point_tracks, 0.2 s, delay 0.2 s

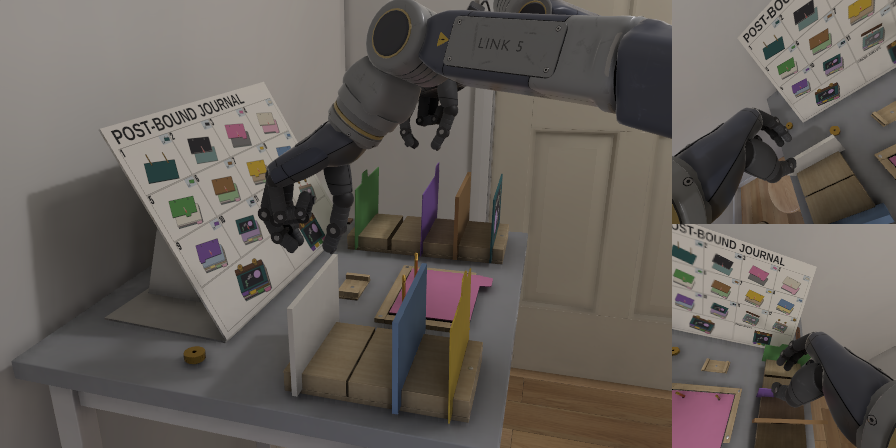R 137 -131 998, -16 99 6, -82 -17 55, 26, tips 15 26 124, 23 68 125, 6 67 125, -10 40 66, -21 39 59. L -27 16 701, 3 94 34, 95 8 -30, 25, tips 15 -27 124, 24 -67 126, 6 -67 125, -10 -40 66, -21 -39 59. Base. Camera 414, -3 -94 -34
0: (436.2, 61.9, 0.991)
1: (436.5, 140.4, 0.986)
2: (410.1, 137.6, 1.011)
3: (0.015, 0.026, 0.124)
4: (0.023, 0.068, 0.125)
5: (0.006, 0.067, 0.125)
6: (-0.010, 0.040, 0.066)
7: (-0.021, 0.039, 0.059)
10: (306.2, 129.3, 0.660)
11: (330.4, 239.7, 0.694)
12: (291.5, 236.0, 0.708)
13: (0.015, -0.027, 0.124)
14: (0.024, -0.067, 0.126)
15: (0.006, -0.067, 0.125)
16: (-0.010, -0.040, 0.066)
17: (-0.021, -0.039, 0.059)
base: (0.000, 0.000, 0.000)

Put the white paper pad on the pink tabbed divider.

0: (436.2, 62.0, 0.991)
1: (436.5, 140.4, 0.986)
2: (410.0, 137.6, 1.011)
10: (308.3, 168.0, 0.674)
11: (332.1, 274.3, 0.708)
12: (293.8, 270.0, 0.722)
15: (0.006, -0.068, 0.125)
